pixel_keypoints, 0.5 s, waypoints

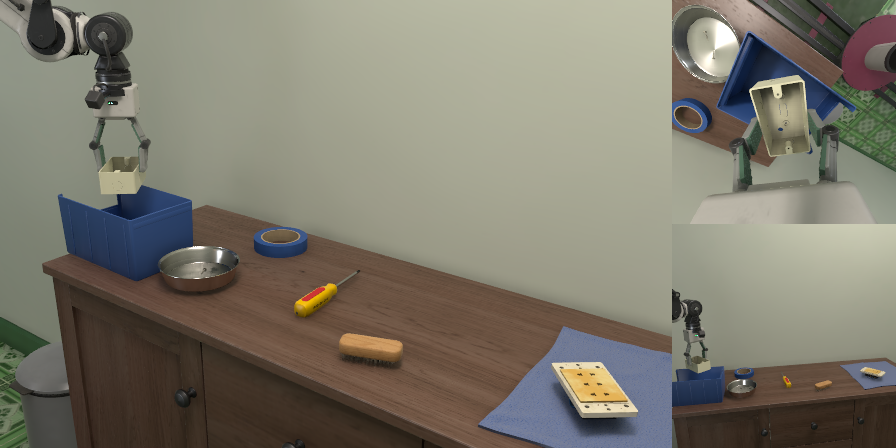R -413 -112 1376, -1 94 35, -100 2 -7, 64. Base. Camera 576, 1 -94 -35

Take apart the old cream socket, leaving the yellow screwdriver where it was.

R281321500307412500268413500 B490500500
